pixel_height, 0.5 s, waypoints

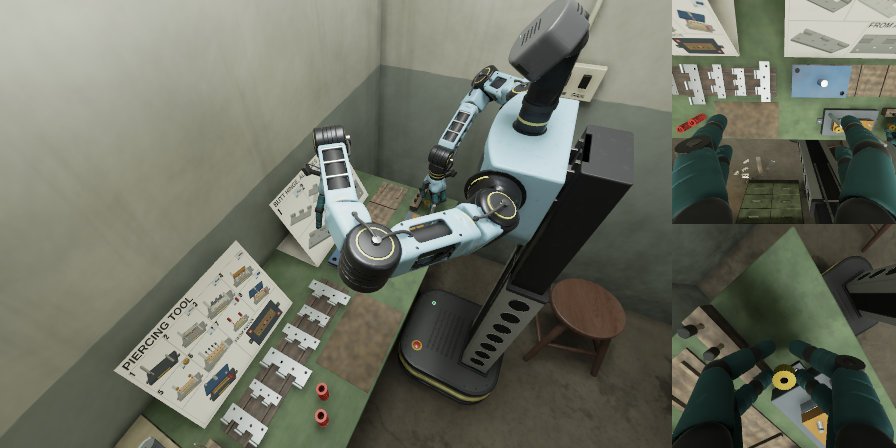R 309 947 920, -1 100 1, 41 1 -91, 12, tips 18 -16 130, 19 13 129, -19 19 131, -19 -19 131. L -46 640 608, 0 100 0, 49 0 87, 112, tips 19 66 131, 19 -66 131, -19 -66 131, -19 66 131. Base. Camera 1002, -6 75 66, 100 8 0

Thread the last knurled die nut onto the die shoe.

R420199081500401499488t500516492i500478487m500468483r500532483 L336209362 B500500500
